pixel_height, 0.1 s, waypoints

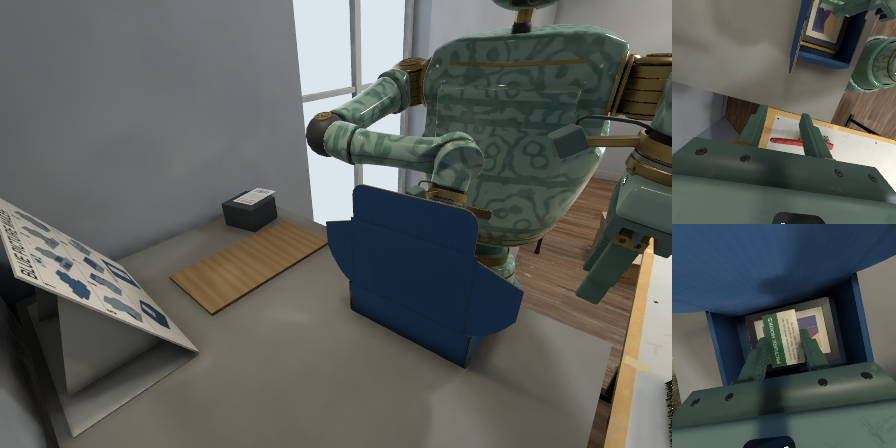R 143 373 490, -27 91 -33, -77 0 64, 43. L 268 233 286, -13 99 11, 64 -1 77, 45. Base. Camera 474, -3 48 88, 100 5 0

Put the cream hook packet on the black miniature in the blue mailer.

R423275091500500500490 L594275240 B500500500
